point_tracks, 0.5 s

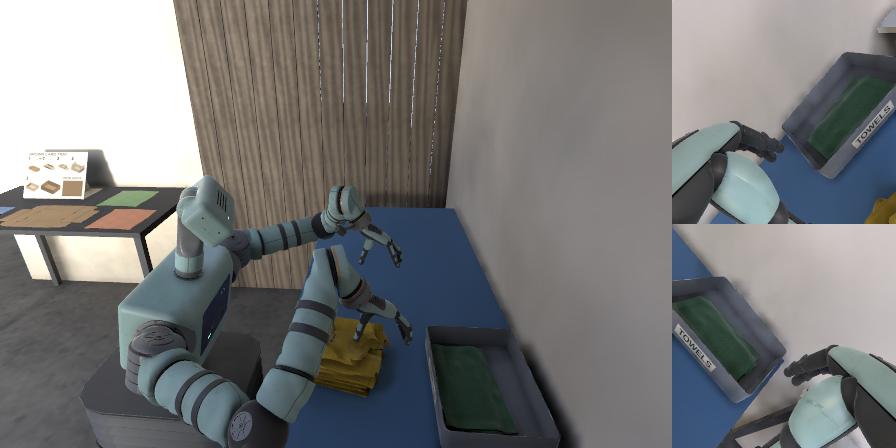R 93 233 791, 2 91 42, 100 -1 -3, 81, tips 13 -11 103, 18 89 104, 3 90 105. L 120 106 1063, 3 91 42, -99 -4 16, 81, tips 13 10 103, 18 -89 104, 3 -90 106. Base. Camera 848, -2 -91 -42
0: (381.8, 287.4, 0.741)
1: (355.8, 336.5, 0.792)
2: (404.9, 336.2, 0.789)
3: (0.013, -0.011, 0.103)
4: (0.018, 0.089, 0.104)
5: (0.003, 0.090, 0.105)
10: (379.4, 222.1, 1.013)
11: (360.3, 260.5, 1.071)
12: (396.9, 262.6, 1.055)
13: (0.013, 0.010, 0.103)
14: (0.018, -0.089, 0.104)
15: (0.003, -0.090, 0.106)
base: (0.000, 0.000, 0.000)

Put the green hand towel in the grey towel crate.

0: (381.6, 287.2, 0.740)
1: (355.6, 336.3, 0.792)
2: (404.7, 336.0, 0.789)
4: (0.018, 0.089, 0.105)
10: (379.1, 221.4, 1.012)
11: (360.1, 259.8, 1.071)
12: (396.7, 261.9, 1.055)
13: (0.013, 0.010, 0.104)
15: (0.003, -0.089, 0.106)
